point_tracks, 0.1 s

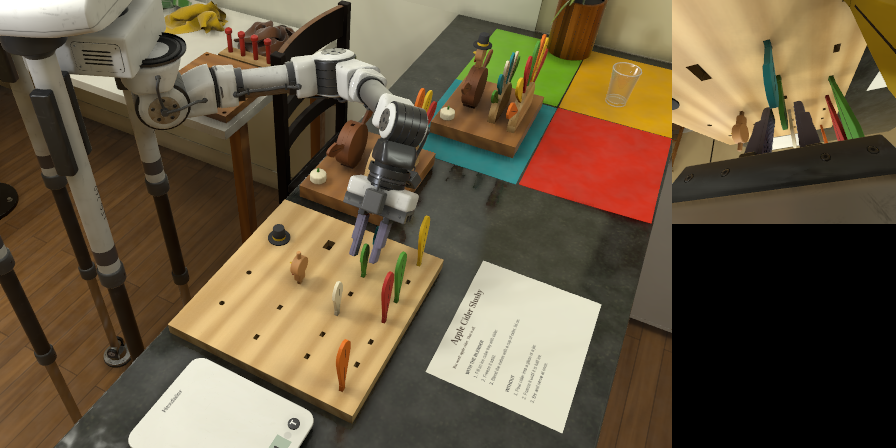R 49 48 1068, -27 93 24, 88 34 -34, 26. Base. Camera 844, 2 -73 -68
0: (384.2, 184.3, 1.040)
1: (352.0, 246.4, 1.075)
2: (376.2, 256.0, 1.060)
base: (0.000, 0.000, 0.000)

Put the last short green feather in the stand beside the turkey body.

0: (384.0, 185.6, 1.041)
1: (351.8, 247.6, 1.077)
2: (376.0, 257.1, 1.062)
